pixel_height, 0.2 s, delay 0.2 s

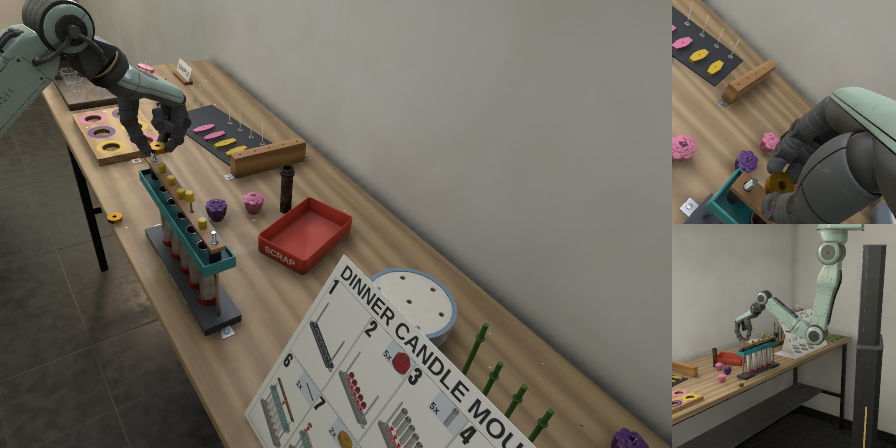R -280 454 776, 0 100 0, 70 0 71, 19, tips 20 35 149, 31 72 150, 8 75 150, -13 51 68. Base. Camera 689, 7 61 79, 99 -11 0

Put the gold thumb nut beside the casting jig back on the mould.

R150138233500500500486t501520494i498491497m500489495r500500500
